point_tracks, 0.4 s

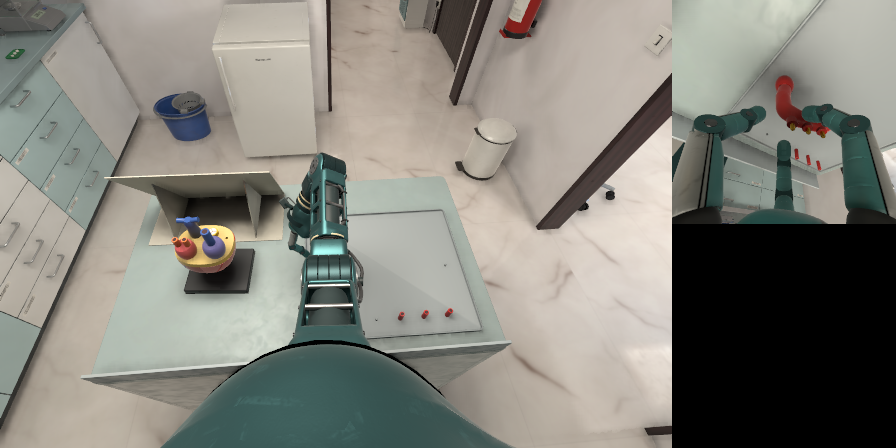R -47 65 846, 16 68 72, 94 -32 8, 50, tips 0 -33 152, 29 17 152, -29 16 153. Base. Head -5 54. Camera 1721, 0 -58 -81
0: (307.1, 216.3, 0.760)
1: (304.9, 251.9, 0.843)
2: (329.9, 243.4, 0.849)
3: (0.000, -0.033, 0.152)
4: (0.029, 0.017, 0.152)
5: (-0.029, 0.016, 0.153)
base: (0.000, 0.000, 0.000)
head: (-0.086, 0.951)

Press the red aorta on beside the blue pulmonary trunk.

0: (307.5, 219.4, 0.768)
1: (305.2, 254.3, 0.852)
2: (330.0, 245.8, 0.857)
head: (-0.083, 0.951)
